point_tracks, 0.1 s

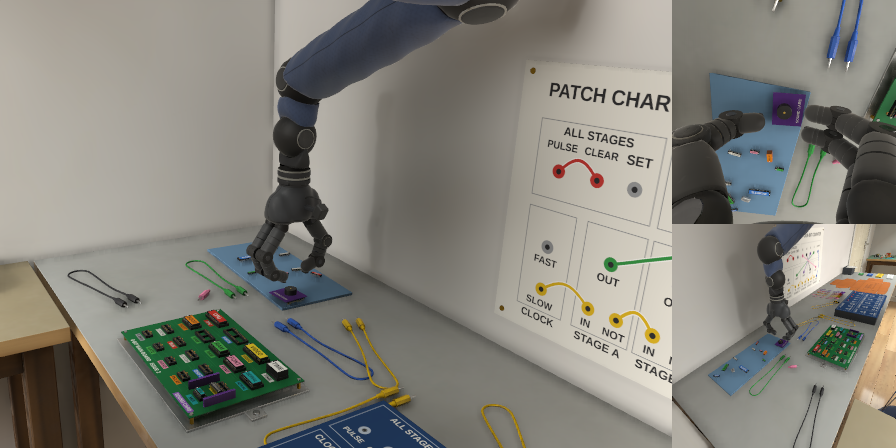R -83 95 1205, -4 95 30, -76 17 -62, 45, tips 0 -34 159, 15 33 160, -15 33 161. Camera 507, 4 -95 -30
0: (292.3, 212.6, 1.169)
1: (304.8, 269.7, 1.226)
2: (277.1, 277.1, 1.185)
3: (0.000, -0.034, 0.159)
4: (0.015, 0.033, 0.160)
5: (-0.015, 0.033, 0.161)

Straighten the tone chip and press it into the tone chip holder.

0: (292.5, 206.5, 1.166)
1: (304.9, 264.3, 1.222)
2: (277.3, 271.4, 1.181)
5: (-0.015, 0.033, 0.160)
